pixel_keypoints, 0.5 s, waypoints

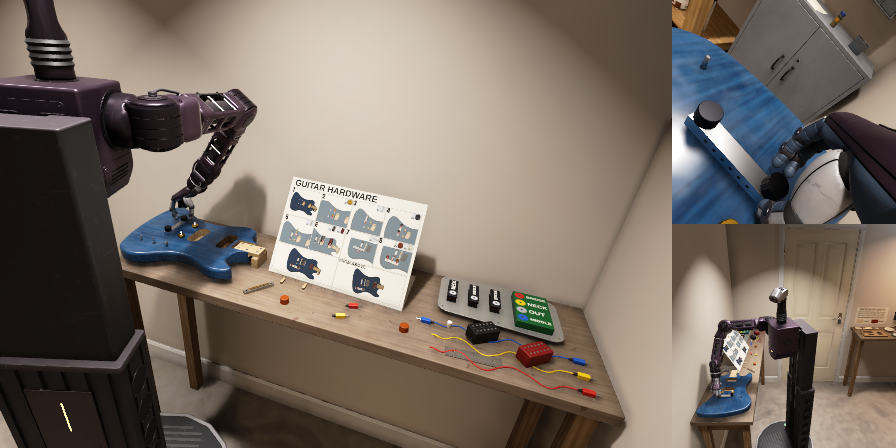R -517 -25 1277, -7 89 44, -99 -12 8, 29, tips 13 19 104, 20 60 105, 5 60 105, -8 33 55, -18 32 50. Base. Camera 657, 7 -90 -44

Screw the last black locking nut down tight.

R344438500357484516339490483t500500500i500500500m500500500r500500500l501500499 B500500500
